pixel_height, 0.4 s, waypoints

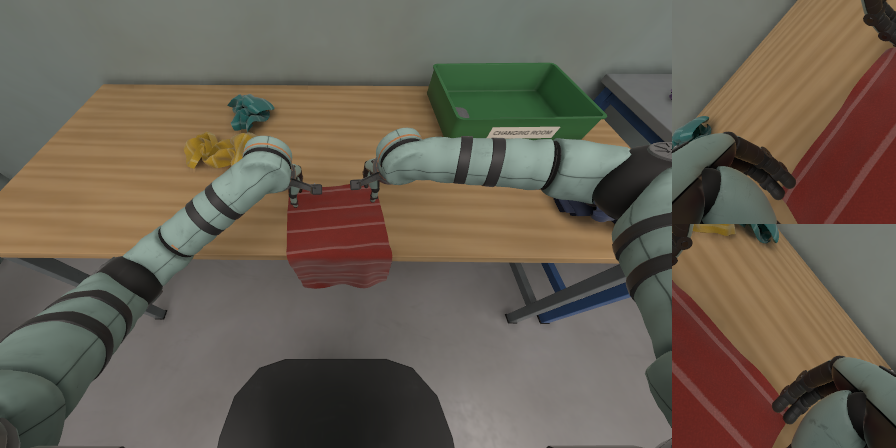R 84 469 403, 0 100 -6, -14 6 99, 34, tips 13 16 105, 18 63 105, 3 63 105. L -94 469 387, 1 100 -5, -3 -5 -100, 34, tips 13 -16 105, 18 -63 106, 3 -63 105. Base. Head 0 48. Camera 534, 0 84 55, 100 0 0

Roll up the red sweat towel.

R369187036506499500499t500500500i500500500m500500500 L294194035506491501499t500500500i500500500m500500500 B500500500 E500500
